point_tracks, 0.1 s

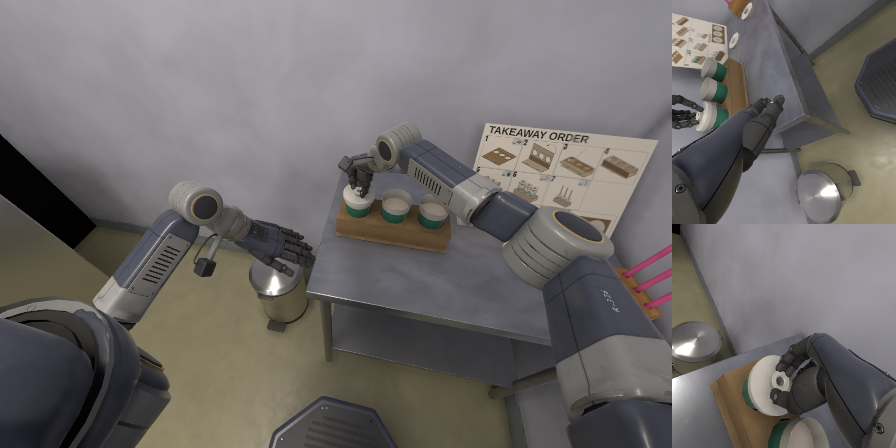R 63 -98 743, 0 64 77, -40 -70 59, 24, tips 15 25 124, 22 63 125, 4 64 125, -13 57 122, -27 59 109. L -165 91 639, -19 51 84, -98 -8 -17, 29, tips 56 -104 74, 27 -143 97, 5 -153 101, -18 -145 97, -40 -123 85. Base. Camera 649, 0 -64 -76
0: (361.0, 151.1, 0.651)
1: (361.2, 192.8, 0.730)
2: (354.2, 182.9, 0.756)
3: (0.015, 0.025, 0.124)
4: (0.022, 0.063, 0.125)
5: (0.004, 0.064, 0.125)
6: (-0.013, 0.057, 0.122)
7: (-0.027, 0.059, 0.109)
10: (264.5, 238.1, 0.538)
11: (255.4, 260.4, 0.635)
12: (276.6, 261.7, 0.643)
13: (0.056, -0.104, 0.074)
14: (0.027, -0.143, 0.097)
15: (0.005, -0.153, 0.101)
16: (-0.018, -0.145, 0.097)
17: (-0.040, -0.123, 0.085)
base: (0.000, 0.000, 0.000)

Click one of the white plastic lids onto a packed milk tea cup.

0: (361.5, 156.0, 0.662)
1: (360.6, 194.8, 0.745)
2: (356.0, 188.2, 0.763)
3: (0.017, 0.044, 0.120)
4: (0.021, 0.053, 0.122)
5: (0.005, 0.058, 0.123)
10: (264.7, 237.4, 0.540)
11: (255.5, 259.9, 0.636)
12: (276.7, 261.1, 0.645)
14: (0.027, -0.143, 0.098)
15: (0.005, -0.153, 0.102)
16: (-0.017, -0.145, 0.097)
